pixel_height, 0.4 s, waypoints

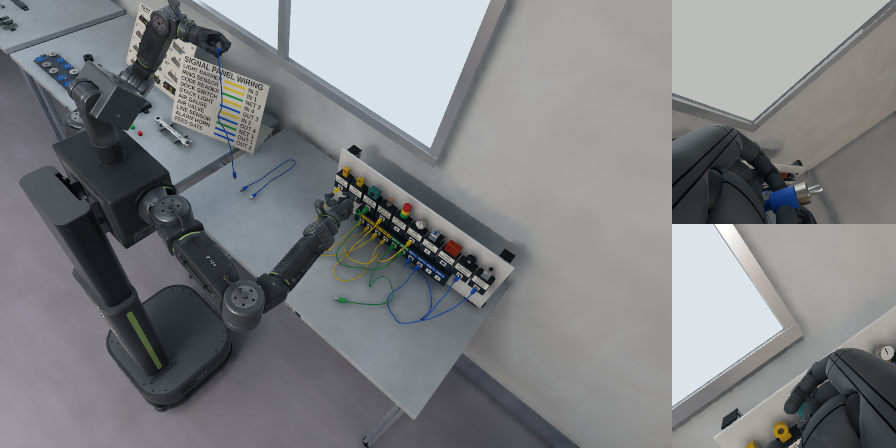R 132 1000 875, -21 26 94, 97 0 22, 14, tips 14 21 90, 14 58 92, 5 36 63, -9 34 55, -18 33 50. L -241 732 1133, 46 5 -89, -87 -17 -46, 2, tips 13 -29 89, 15 -51 91, 6 -38 53, -8 -36 46, -18 -36 42. Base. Camera 1390, 10 79 60, 99 -13 0

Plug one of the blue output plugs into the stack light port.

R336191391500500500501t500499500i500500500m500500500r500500499l500500500 L217050659500500500498t500495498i501505498m500500500r500501501l500500500 B500487500
